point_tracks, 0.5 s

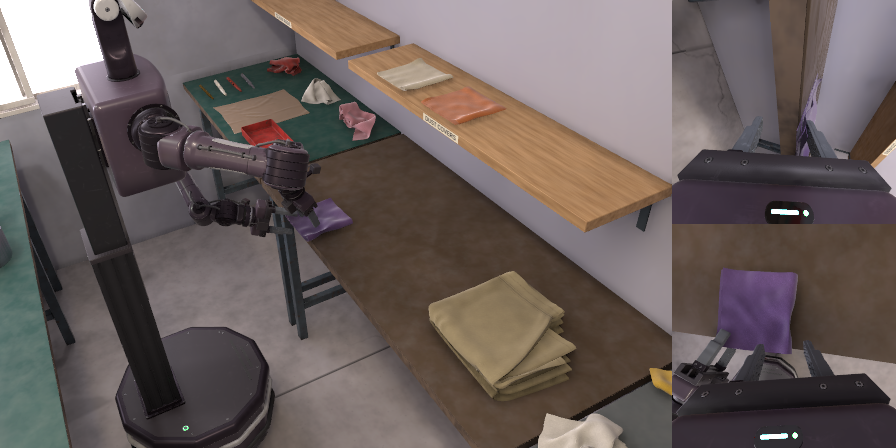R -79 -19 1878, 30 57 76, 64 47 -61, 55. L -143 -5 2037, 95 14 28, 28 -80 -53, 60. Base. Camera 1176, -7 -80 -59
0: (293.5, 191.8, 1.786)
1: (300.2, 210.6, 1.901)
2: (315.9, 222.6, 1.855)
10: (253.0, 216.1, 2.003)
11: (293.2, 211.3, 2.016)
12: (287.2, 231.4, 2.058)
base: (0.000, 0.000, 0.000)

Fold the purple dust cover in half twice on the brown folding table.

10: (252.4, 213.6, 1.998)
11: (292.7, 208.9, 2.010)
12: (286.7, 229.1, 2.052)
